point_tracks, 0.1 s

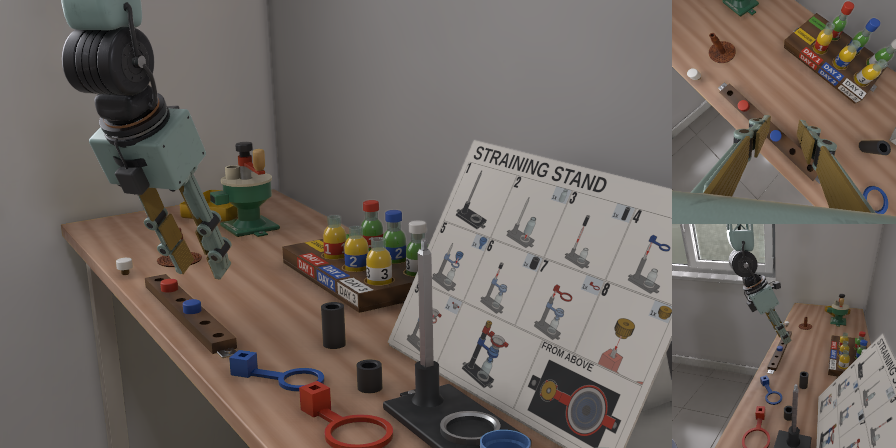R -200 48 1480, 25 75 61, 88 9 -47, 55. Base. Camera 554, -5 -96 -28
0: (168.9, 193.1, 1.406)
1: (177.3, 253.5, 1.498)
2: (219.1, 259.0, 1.462)
base: (0.000, 0.000, 0.000)

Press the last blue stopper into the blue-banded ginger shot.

0: (158.3, 201.8, 1.406)
1: (165.6, 261.9, 1.496)
2: (207.7, 267.8, 1.463)
